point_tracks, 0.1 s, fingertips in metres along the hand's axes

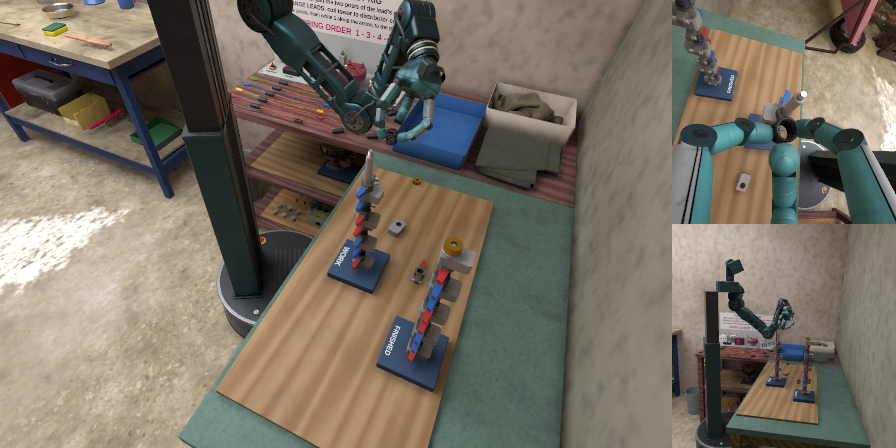R 113 -180 769, -43 89 17, -73 -45 51, 24, tips 0 -21 142, 17 10 153, 19 -11 99. Base. Camera 842, 2 -68 -73
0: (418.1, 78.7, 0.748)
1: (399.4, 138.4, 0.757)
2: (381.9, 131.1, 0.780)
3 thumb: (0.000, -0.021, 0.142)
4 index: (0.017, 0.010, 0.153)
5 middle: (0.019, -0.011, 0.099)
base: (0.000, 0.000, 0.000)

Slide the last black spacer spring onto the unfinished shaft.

0: (415.8, 74.3, 0.729)
1: (391.3, 133.6, 0.743)
2: (379.8, 128.2, 0.759)
3 thumb: (0.000, -0.018, 0.140)
4 index: (0.013, 0.007, 0.151)
5 middle: (0.019, -0.010, 0.099)
